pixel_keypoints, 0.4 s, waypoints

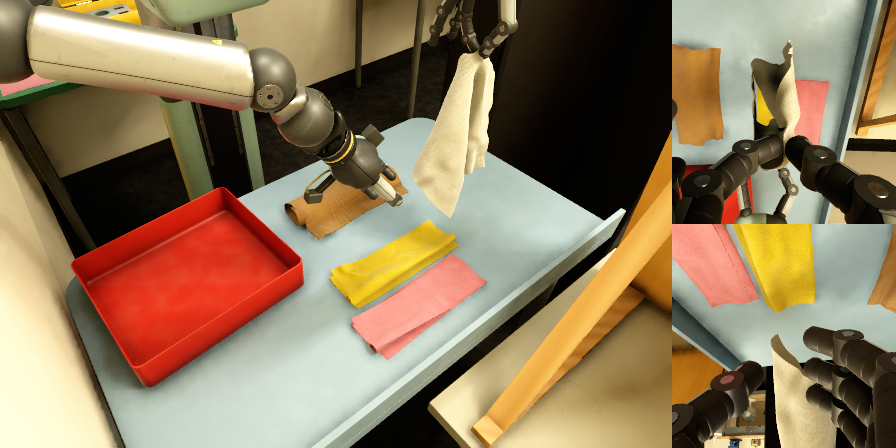R 87 -56 788, 55 36 75, -48 -60 64, 27, tips 0 -23 145, 23 22 146, 0 21 146, -23 22 147. L 224 -277 716, 6 75 66, 60 50 -62, 0, tips 0 10 145, 23 -78 146, 0 -7 147, -23 -77 145. Base. Camera 714, -2 -71 -70

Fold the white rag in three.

R513400500558462498541437502i500500500m500500500r500500500 L655121500t500490496i500500500m500516492r500500500
